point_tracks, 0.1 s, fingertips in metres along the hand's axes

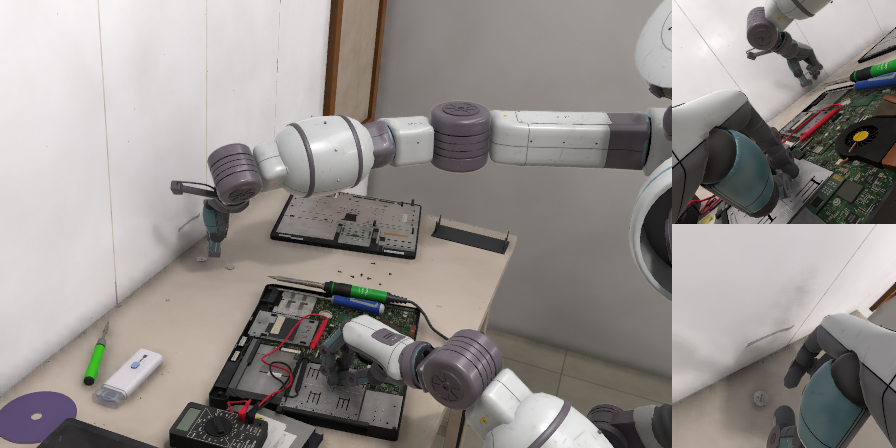R -248 49 1522, -16 88 45, -12 -47 87, 12, tips 24 36 134, 26 81 135, 9 54 91. L 12 237 1186, -43 62 66, 63 73 -27, 0, tips 20 -54 149, 32 -65 155, 5 -63 154. Camera 782, 8 -89 -45
0: (217.6, 194.2, 1.468)
1: (212.2, 251.3, 1.509)
2: (212.5, 243.4, 1.536)
3 thumb: (0.024, 0.036, 0.134)
4 index: (0.026, 0.081, 0.135)
5 middle: (0.009, 0.054, 0.091)
10: (378.5, 334.1, 1.107)
11: (346.6, 378.8, 1.184)
12: (338.6, 368.8, 1.189)
13 thumb: (0.020, -0.054, 0.149)
14 index: (0.032, -0.065, 0.155)
15 middle: (0.005, -0.063, 0.154)

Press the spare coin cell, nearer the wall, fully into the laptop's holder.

0: (214.6, 192.4, 1.470)
1: (208.0, 249.2, 1.511)
2: (208.3, 241.3, 1.538)
3 thumb: (0.024, 0.035, 0.134)
5 middle: (0.009, 0.054, 0.093)
10: (378.1, 334.8, 1.108)
11: (346.4, 379.4, 1.184)
12: (338.3, 369.5, 1.190)
13 thumb: (0.020, -0.050, 0.150)
14 index: (0.031, -0.064, 0.155)
15 middle: (0.006, -0.063, 0.154)
